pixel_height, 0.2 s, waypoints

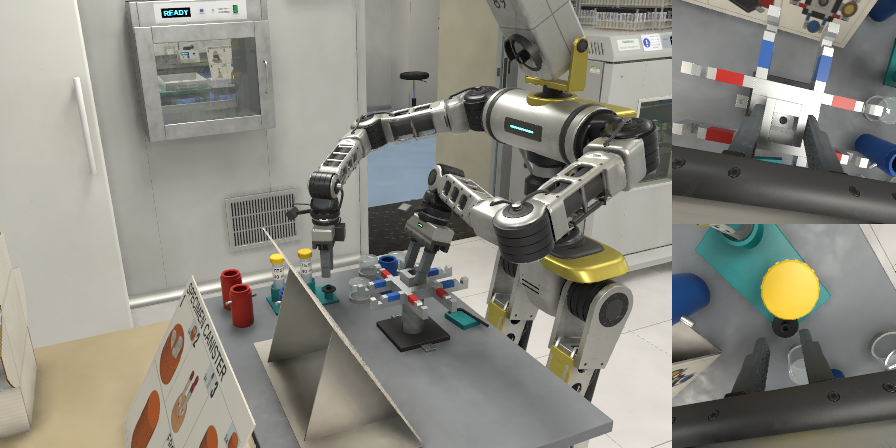R -41 634 1339, 0 100 0, 15 0 99, 34. L 145 577 1180, -33 94 -13, -37 0 93, 42. Base. Camera 722, -1 36 93, 100 3 0

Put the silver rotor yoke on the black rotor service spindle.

R326268087500500500500 L412276136500499501490 B500500500
